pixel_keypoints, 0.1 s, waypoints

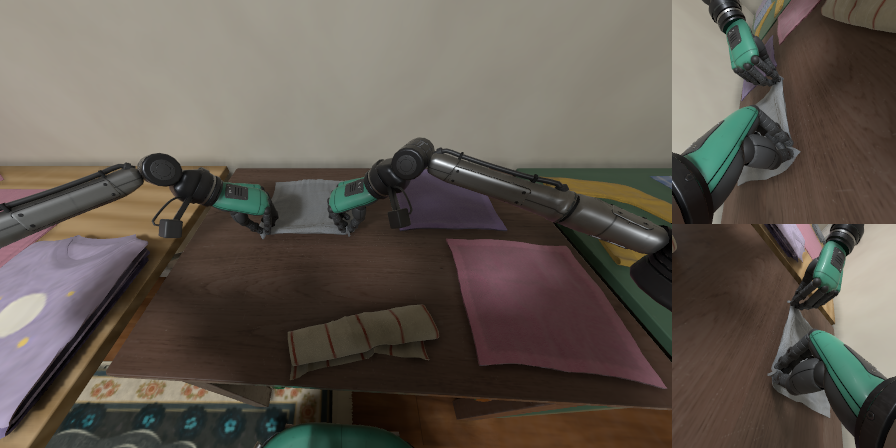R 24 6 518, 4 54 84, -99 -9 10, 0, tips 16 37 125, 22 52 126, 4 51 127, -12 47 121, -28 49 109. L -167 12 519, 4 54 84, -98 19 -8, 0, tips 14 -38 125, 21 -53 126, 4 -52 127, -13 -47 121, -28 -49 109. Base. Head 3 32. Camera 1197, -3 -69 -72

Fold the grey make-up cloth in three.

R509466403513519422505517423t501514495i499490497m500495497r500500500l500501500 L396471406416523424423522422t502484494i499510497m501507496r500500500l500499500 B500500500 E499500
